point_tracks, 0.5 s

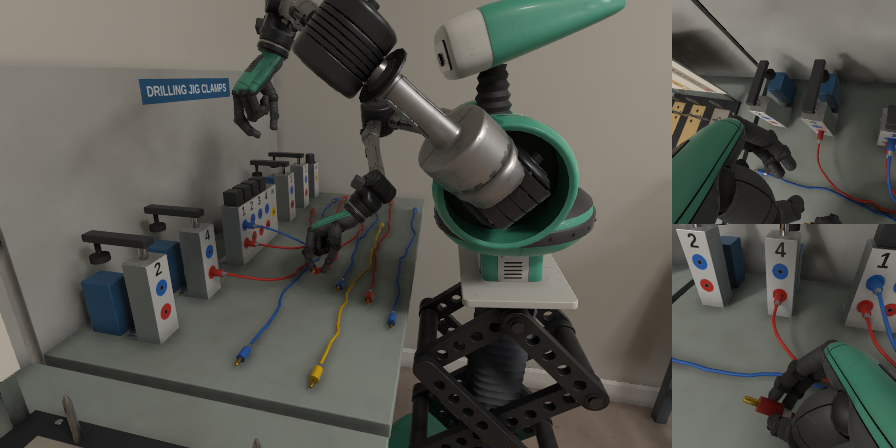R -38 93 856, -17 97 -19, -94 -9 34, 9, tips 14 34 124, 24 58 126, 5 57 125, -10 40 60, -21 40 54. L -145 -195 788, 20 83 51, 84 -42 35, 24, tips 15 -27 124, 24 -67 125, 7 -67 125, -10 -41 66, -21 -39 60. Base. Camera 1310, 0 -94 -35
0: (327.0, 212.6, 0.879)
1: (323.7, 266.3, 0.851)
2: (311.6, 264.6, 0.861)
3: (0.014, 0.034, 0.124)
4: (0.024, 0.058, 0.126)
5: (0.005, 0.057, 0.125)
6: (-0.010, 0.040, 0.060)
7: (-0.021, 0.040, 0.054)
10: (243.4, 64.0, 0.727)
11: (272.6, 122.5, 0.796)
12: (252.7, 129.9, 0.781)
13: (0.015, -0.027, 0.124)
14: (0.024, -0.067, 0.125)
15: (0.007, -0.067, 0.125)
16: (-0.010, -0.041, 0.066)
17: (-0.021, -0.039, 0.060)
base: (0.000, 0.000, 0.000)

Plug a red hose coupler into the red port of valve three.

0: (317.3, 193.3, 0.922)
1: (305.9, 242.6, 0.895)
2: (299.9, 241.5, 0.908)
3: (0.018, 0.060, 0.115)
4: (0.021, 0.044, 0.121)
5: (0.005, 0.045, 0.119)
6: (-0.010, 0.041, 0.056)
7: (-0.021, 0.042, 0.051)
10: (243.3, 64.0, 0.727)
11: (272.6, 122.5, 0.796)
12: (252.6, 129.9, 0.781)
14: (0.024, -0.066, 0.126)
15: (0.007, -0.066, 0.125)
16: (-0.010, -0.041, 0.067)
17: (-0.022, -0.039, 0.060)
